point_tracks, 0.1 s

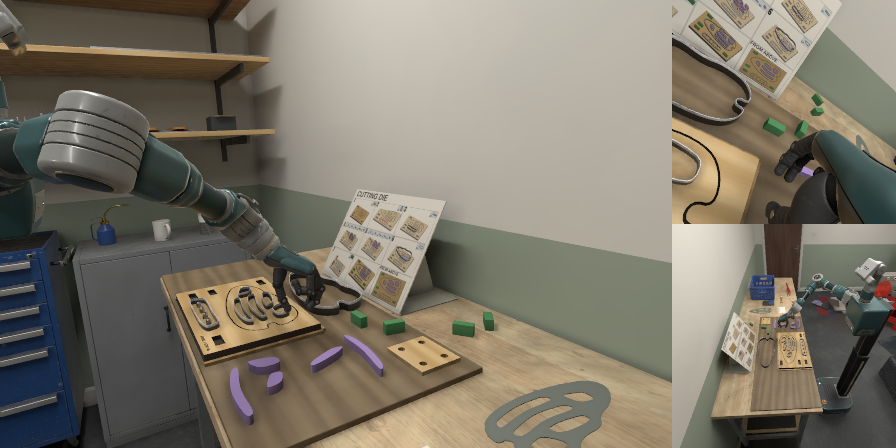R -78 166 852, 6 98 19, 95 -11 29, 29, tips 15 25 124, 23 68 125, 6 69 125, -10 40 66, -21 39 60. Base. Camera 416, -5 -98 -19
0: (292.9, 246.8, 0.830)
1: (285.8, 305.0, 0.845)
2: (308.9, 301.0, 0.859)
3: (0.015, 0.025, 0.124)
4: (0.023, 0.068, 0.125)
5: (0.006, 0.069, 0.125)
6: (-0.010, 0.040, 0.066)
7: (-0.021, 0.039, 0.060)
base: (0.000, 0.000, 0.000)

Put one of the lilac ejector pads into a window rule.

0: (292.8, 246.6, 0.830)
1: (285.7, 304.9, 0.845)
2: (308.9, 300.9, 0.859)
3: (0.014, 0.024, 0.124)
4: (0.024, 0.068, 0.125)
base: (0.001, -0.038, 0.001)
